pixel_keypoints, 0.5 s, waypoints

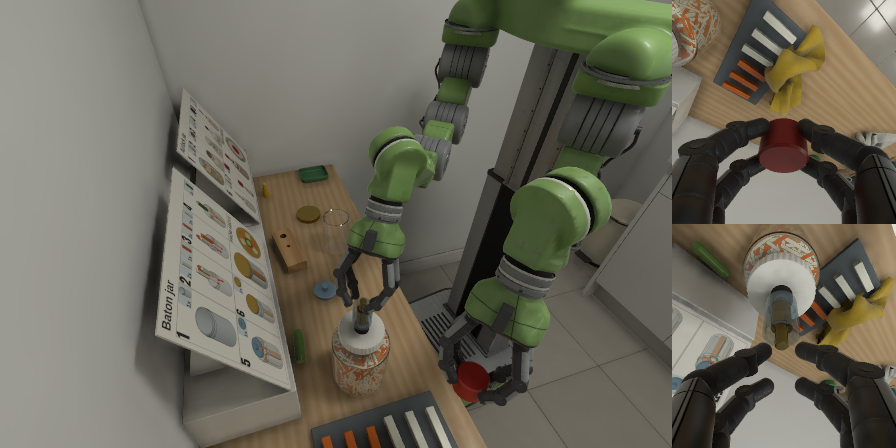R 46 133 622, -21 95 24, 90 28 -34, 20, tips 18 -18 147, 18 18 147, -18 18 147, -18 -18 147. L 188 210 484, -24 90 35, 79 39 -47, 22, tips 19 18 146, 18 -20 146, -18 -21 146, -18 21 146. Base. Camera 796, -1 -75 -66

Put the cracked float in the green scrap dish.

R540521506517612503531620510t500506500i500493500m500491500r500509500 L671620499644736507625718492t499479491i501531485m501534483r501469486 B500500500
